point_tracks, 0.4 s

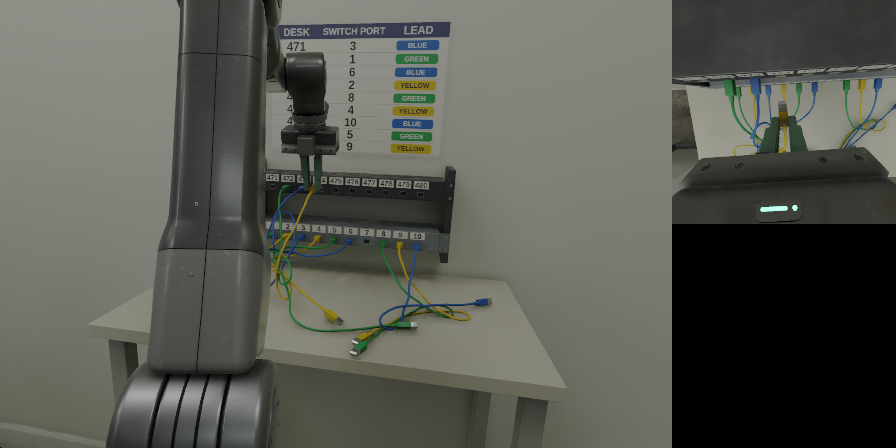R -50 -84 877, 1 89 46, 99 7 -16, 12. Base. Camera 1144, 3 -98 -22
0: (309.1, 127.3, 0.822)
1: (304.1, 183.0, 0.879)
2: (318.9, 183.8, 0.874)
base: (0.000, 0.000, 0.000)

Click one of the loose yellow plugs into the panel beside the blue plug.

0: (312.6, 131.7, 0.852)
1: (310.7, 185.5, 0.909)
2: (319.5, 186.0, 0.905)
